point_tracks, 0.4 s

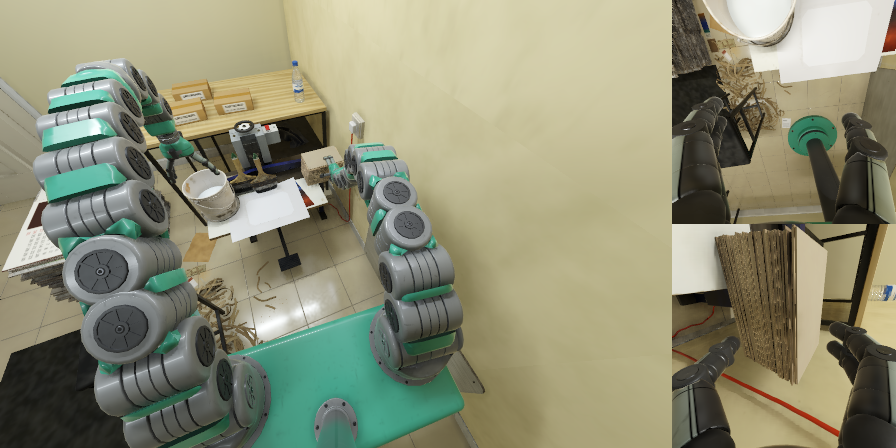R -39 -302 1228, -32 -39 87, -18 -87 -45, 98, tips 0 -58 145, 12 57 147, -12 57 147. L -516 -180 819, 0 58 82, 98 -18 12, 126, tips 0 75 145, 12 -74 147, -12 -74 147. Camera 1481, 0 -58 -82
0: (334.9, 172.0, 1.124)
1: (329.9, 178.3, 1.255)
2: (325.8, 157.0, 1.201)
3: (0.000, -0.058, 0.145)
4: (0.012, 0.057, 0.147)
5: (-0.012, 0.057, 0.147)
10: (174.6, 145.5, 0.721)
11: (214.6, 170.8, 0.828)
12: (172.4, 176.7, 0.810)
13: (0.000, 0.075, 0.145)
14: (0.012, -0.074, 0.147)
15: (-0.012, -0.074, 0.147)

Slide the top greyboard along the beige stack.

0: (333.4, 170.6, 1.151)
1: (328.5, 176.9, 1.281)
2: (324.3, 156.0, 1.227)
4: (0.012, 0.057, 0.146)
5: (-0.012, 0.057, 0.146)
10: (174.5, 145.5, 0.721)
11: (214.5, 170.8, 0.828)
12: (172.4, 176.7, 0.810)
